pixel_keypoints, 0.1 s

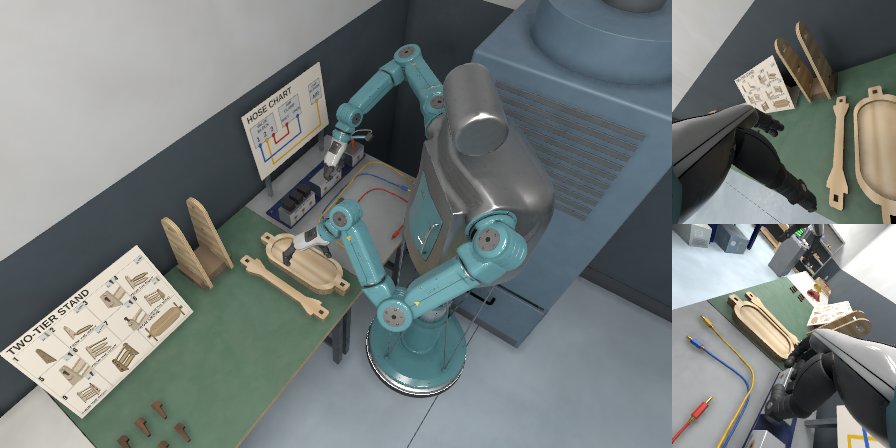R -6 -173 1536, -2 61 79, -58 64 -50, 18, tips 17 24 107, 17 69 108, 6 44 74. L -79 96 1232, 0 62 79, 99 -11 8, 96, tips 15 12 123, 21 -106 124, 4 -106 125. Base. Camera 1315, 0 -62 -79

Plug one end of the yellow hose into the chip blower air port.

R507390511507423510504430512t500499500i500498500m500500500
